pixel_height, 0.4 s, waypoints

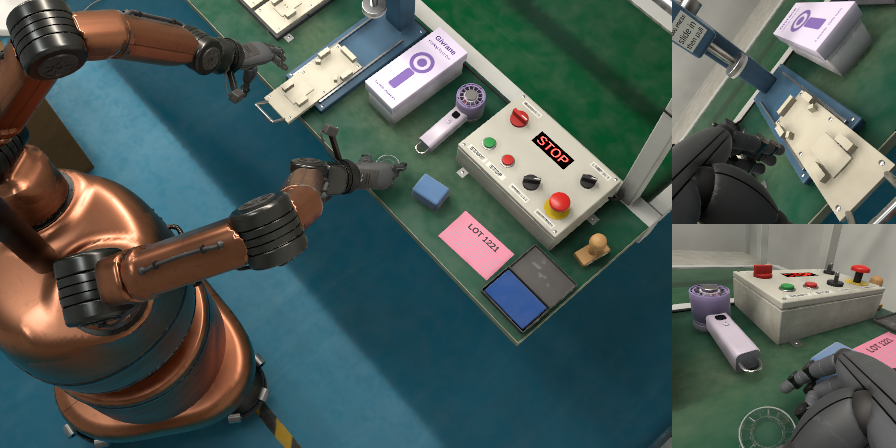R 6 1483 763, 20 74 64, 96 -2 -28, 40, tips 13 3 105, 13 75 106, 5 37 63, -8 34 55. L -230 1403 912, 0 100 0, -77 0 -64, 81, tips 13 10 103, 18 -89 104, 3 -89 105, -11 -90 102. Camera 1513, -6 92 39, 100 6 0

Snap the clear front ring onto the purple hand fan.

R385162021500500500499t500501500i500500500m500501499r500500500 L263078109
